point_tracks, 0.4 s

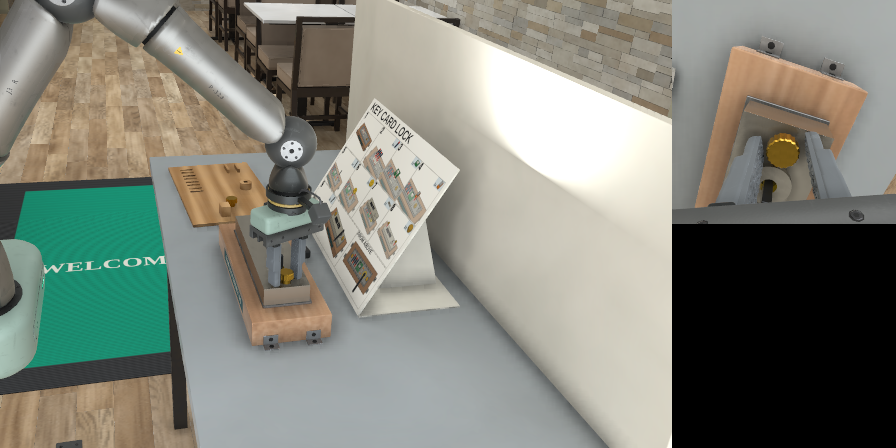R -82 81 1136, -7 90 43, -76 23 -60, 33. Base. Camera 656, 6 -90 -43
0: (287.2, 205.3, 1.084)
1: (297.4, 268.5, 1.152)
2: (270.9, 277.5, 1.120)
base: (0.000, 0.000, 0.000)

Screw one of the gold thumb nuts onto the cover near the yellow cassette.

0: (288.2, 205.1, 1.085)
1: (285.0, 264.9, 1.160)
2: (283.8, 281.2, 1.112)
